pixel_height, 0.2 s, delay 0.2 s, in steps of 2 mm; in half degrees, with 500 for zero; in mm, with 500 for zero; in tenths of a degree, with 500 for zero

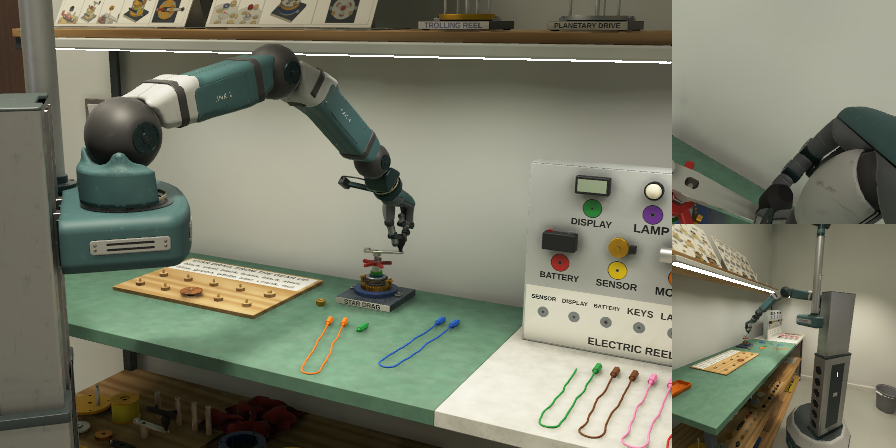R 144 486 1886, 3 100 7, 65 -7 76, 7, tips 15 32 124, 15 65 125, 7 44 63. Base. Camera 1462, 0 23 97, 100 0 0

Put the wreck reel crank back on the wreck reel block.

R398240486500500500493t501513496i502487497m500500500 B500500500
